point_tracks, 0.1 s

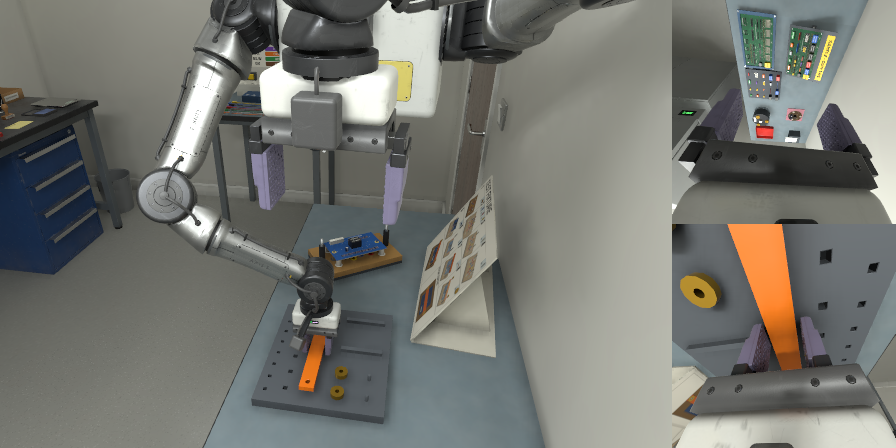R -41 265 1019, 0 87 49, -99 -8 14, 40. L -4 -25 390, 0 87 50, 97 12 -21, 94. Base. Camera 779, 0 -87 -50
0: (315.5, 300.1, 0.960)
1: (330.0, 344.6, 1.015)
2: (303.3, 341.5, 1.023)
10: (329.4, 42.9, 0.331)
11: (397.3, 201.2, 0.379)
12: (266.6, 186.5, 0.402)
base: (0.000, 0.000, 0.000)

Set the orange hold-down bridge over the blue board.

0: (315.5, 300.0, 0.960)
1: (326.0, 344.0, 1.016)
2: (307.1, 341.8, 1.022)
10: (329.4, 43.1, 0.331)
11: (397.3, 201.3, 0.379)
12: (266.7, 186.6, 0.403)
